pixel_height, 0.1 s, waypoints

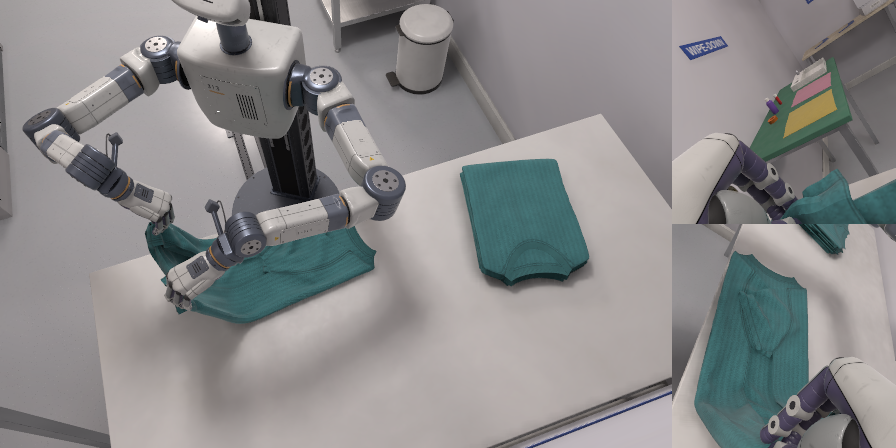R -456 1077 583, -19 98 -9, 98 18 -3, 0, tips 13 39 125, 25 48 125, 4 50 125, -13 47 122, -28 49 109. L -379 1078 400, -39 91 -17, 75 42 51, 0, tips 14 -39 125, 20 -54 126, 4 -53 127, -13 -47 122, -28 -49 109. Base. Camera 1333, -3 89 46, 100 4 0

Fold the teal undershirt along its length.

R148214256500507500501t505524490i495489496m501493497r500500500l500500500 L164288256500500500499t504475490i499513495m501508496r500500500l500499500 B500500528
